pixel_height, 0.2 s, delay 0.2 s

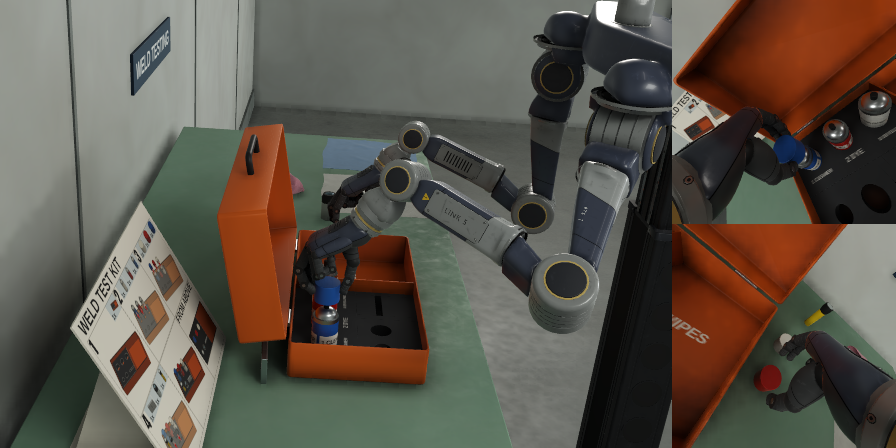R 96 769 1772, 0 100 0, -100 0 -1, 64, tips 15 7 124, 24 86 126, 6 86 126, -10 40 66, -21 39 60. L 32 678 1292, 0 100 0, 100 0 -9, 37, tips 15 -20 124, 24 -72 126, 6 -72 125, -10 -43 56, -22 -42 51. Base. Camera 837, 3 40 92, 100 -7 0

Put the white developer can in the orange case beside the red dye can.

R354223066500500500500t500500500i500500500m500500500r500500500l500500500 L327285158500500500486t501486497i499507499m500506498r499500500l500500500 B500500500
